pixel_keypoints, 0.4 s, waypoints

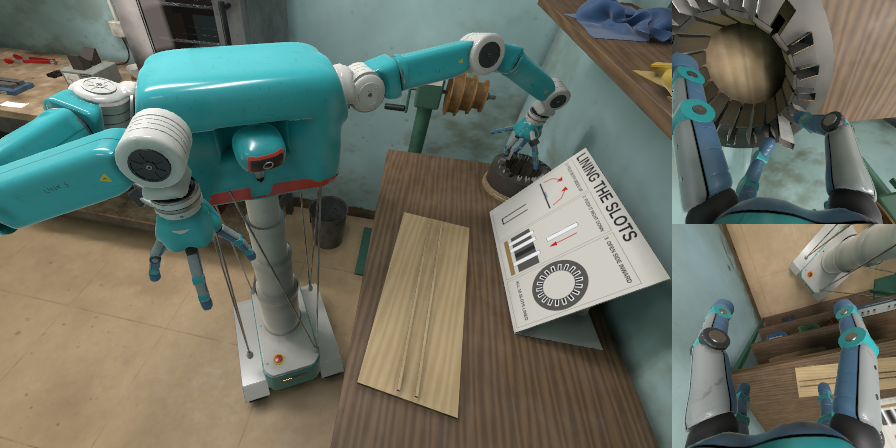R -210 64 521, -3 70 71, 95 -19 24, 126, tips 0 -73 123, 72 0 123, 0 72 123, -72 0 123. L 596 -245 1108, -13 60 79, -85 35 -40, 33, tips 0 23 123, 96 0 108, 0 -23 123, -96 0 108. Base. Camera 1605, 3 -71 -71

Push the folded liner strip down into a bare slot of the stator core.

R346476500319574500415544500t500500500i500500500m500500500r500500500 L698337486672385489680380486t500500500i500500499m500501500r500500500 B500500500
